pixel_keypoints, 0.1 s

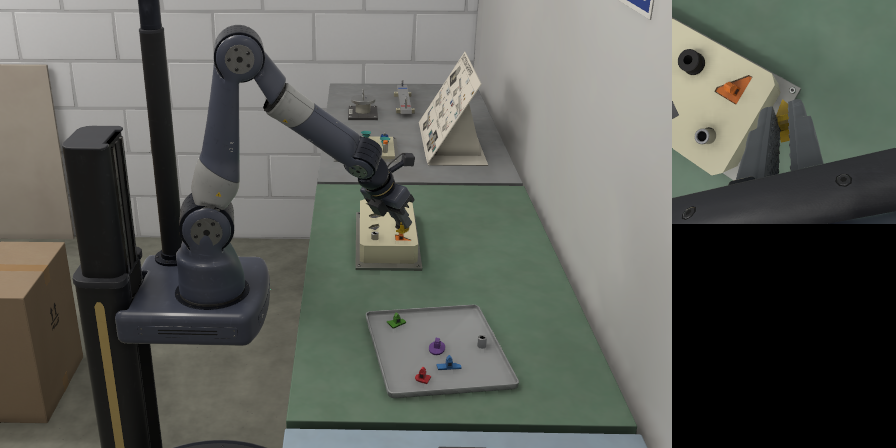R 154 -7 1860, 44 59 68, 68 27 -68, 11. Base. Camera 930, 0 -90 -43

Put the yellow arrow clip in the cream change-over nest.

R538434523553480522560483527
